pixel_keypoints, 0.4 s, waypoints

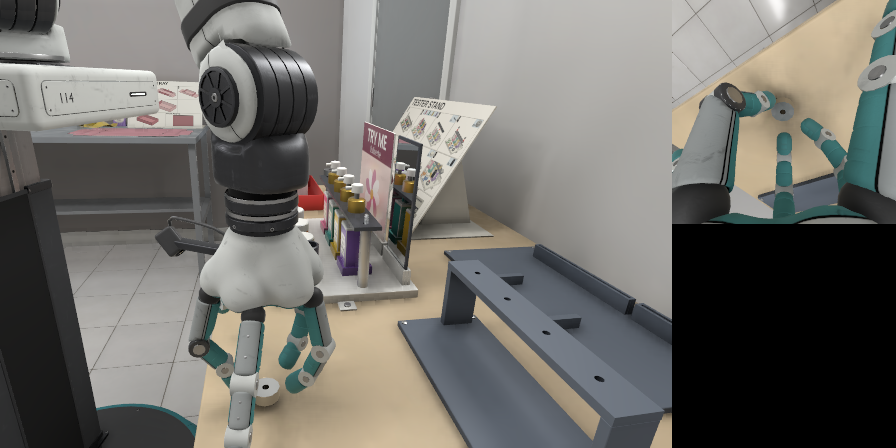R -67 140 390, -3 94 33, 96 -7 28, 40, tips 0 -28 147, 110 -36 132, 16 22 147, -16 23 147, -113 -36 129. Base. Camera 299, 3 -94 -33

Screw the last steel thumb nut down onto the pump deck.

R426577519401748520457733516t500501500i503499497m500500500r500500500l500500500 B500500500
